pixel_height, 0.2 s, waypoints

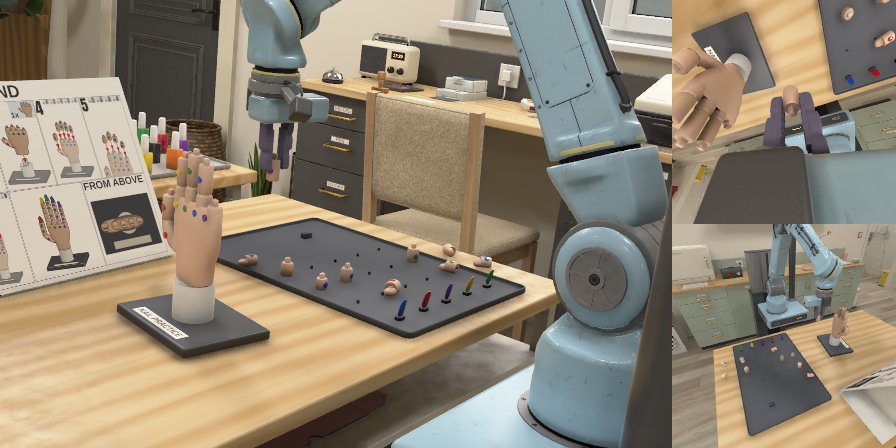R -65 253 1190, 0 100 1, 80 -1 61, 16. Base. Camera 466, 3 27 96, 100 -10 0

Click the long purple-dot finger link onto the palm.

R243145240499523500484 B500500500
